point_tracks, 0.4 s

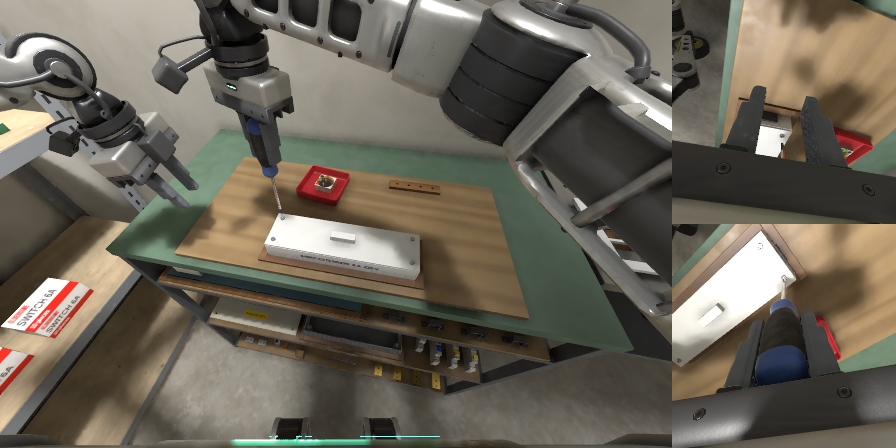R -114 -116 396, 0 64 77, -81 -45 38, 29. L -271 -56 438, 22 57 79, 10 -82 57, 32. Base. Head 0 50. Camera 449, 0 -64 -77
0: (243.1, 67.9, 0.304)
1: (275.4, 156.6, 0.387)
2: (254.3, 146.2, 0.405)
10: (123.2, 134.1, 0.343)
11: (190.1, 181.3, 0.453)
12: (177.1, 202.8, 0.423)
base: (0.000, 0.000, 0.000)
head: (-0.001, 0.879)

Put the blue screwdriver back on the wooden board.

0: (267.3, 21.9, 0.272)
1: (289.9, 125.8, 0.361)
2: (279.1, 122.5, 0.368)
10: (157.8, 153.4, 0.353)
11: (227.7, 185.7, 0.458)
12: (222.5, 208.4, 0.432)
head: (0.000, 0.878)
